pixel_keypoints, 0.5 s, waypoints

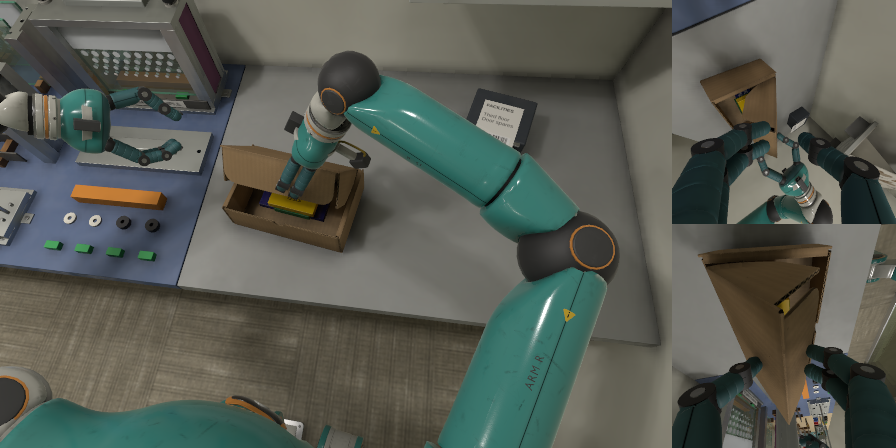R -66 -90 667, -35 30 89, -31 86 -41, 46, tips 0 -32 146, 12 32 147, -12 30 147. L -266 -151 643, 81 -3 58, 18 -94 -30, 30, tips 0 24 146, 12 -23 146, -12 -23 147. Base. Camera 1505, -8 -42 -90

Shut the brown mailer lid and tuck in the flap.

R471455533462439523455481561t500504500i500495498m500500500 L247345501336332500334384502t500500500i500501500m500500500
